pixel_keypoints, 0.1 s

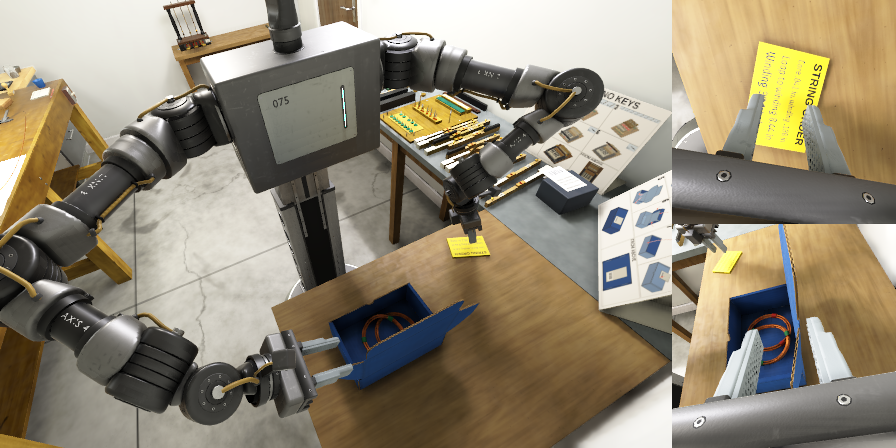R 3 228 538, 83 1 56, 43 65 -63, 41. L 405 30 945, 39 63 67, 1 73 -69, 36. Base. Camera 1632, -10 -68 -73

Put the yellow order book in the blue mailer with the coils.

R436724500 L628476504637534489628498517 B500500500
